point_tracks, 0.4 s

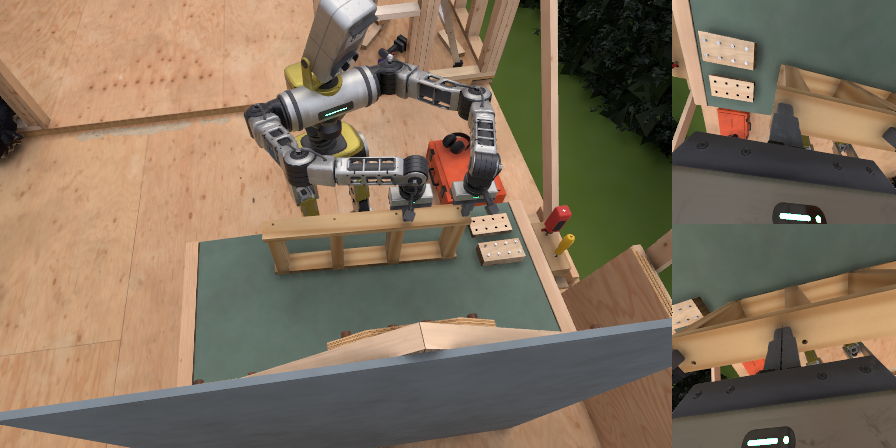R 202 -22 1233, 4 52 85, -100 9 -1, 0. L 370 -36 1234, 4 52 85, -100 9 -1, 0. Base. Camera 1317, -4 -52 -85
0: (410.2, 190.8, 1.131)
1: (409.2, 215.0, 1.233)
2: (402.3, 215.7, 1.233)
10: (474.2, 185.6, 1.132)
11: (460.9, 210.8, 1.234)
12: (467.9, 210.2, 1.234)
base: (0.000, 0.000, 0.000)

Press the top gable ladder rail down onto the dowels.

0: (394.0, 188.1, 1.113)
1: (395.0, 212.9, 1.215)
2: (386.1, 213.7, 1.215)
10: (459.5, 182.0, 1.112)
11: (447.1, 207.9, 1.215)
12: (454.1, 207.3, 1.215)
